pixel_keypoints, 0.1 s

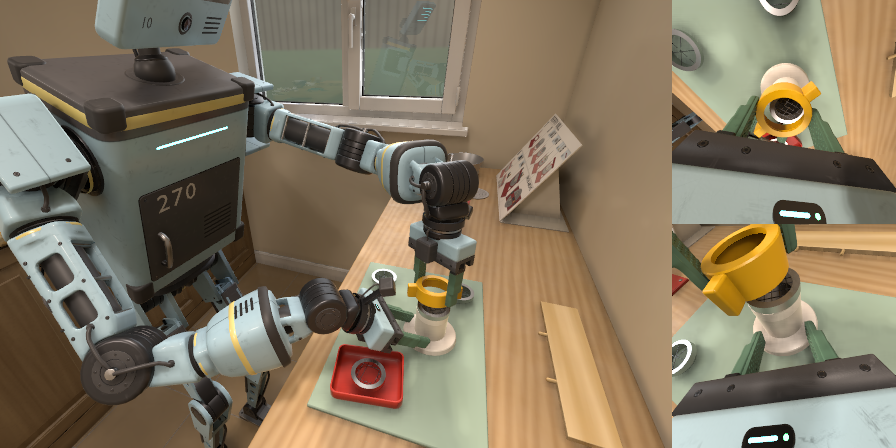R 152 204 647, 84 33 43, 25 47 -84, 56. L 187 122 628, 2 90 43, 53 35 -77, 68. Base. Camera 537, -3 -87 -49

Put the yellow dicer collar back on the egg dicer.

R528641506568641504585681513 L605510499614611505583580494 B500500500
